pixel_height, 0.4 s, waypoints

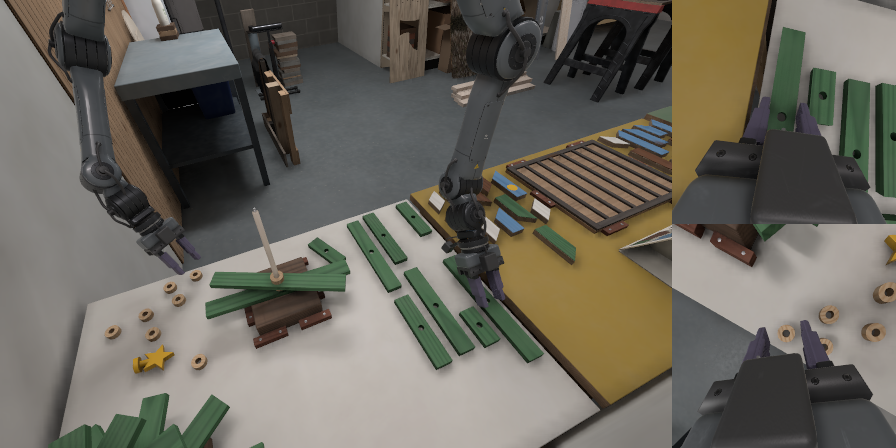R -441 629 509, 44 87 -24, -48 0 -87, 46. L 334 665 395, 26 72 -65, -93 0 -37, 39. Base. Camera 696, -4 70 71, 100 6 0

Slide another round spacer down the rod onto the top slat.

R186262066499500500500 L489297029500499500515 B501500500
